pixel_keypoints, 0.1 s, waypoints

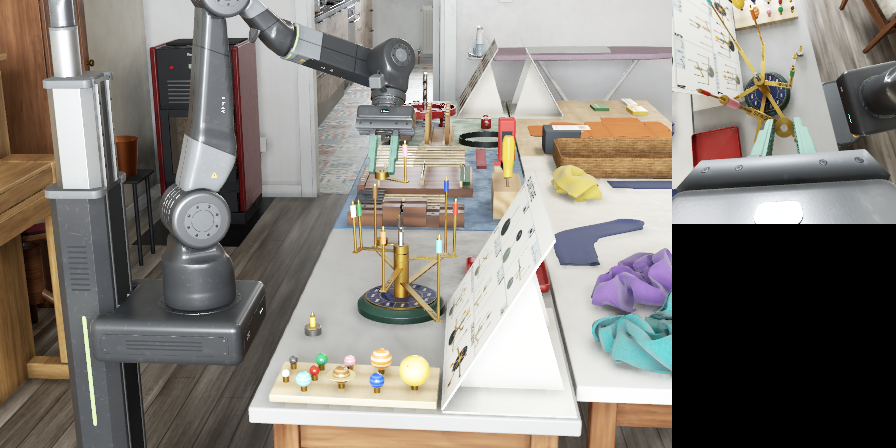R 89 -109 1843, -10 97 -22, -97 -4 24, 27. Camera 1435, -2 -96 -28

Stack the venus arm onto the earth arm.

R563340473559429474543427476
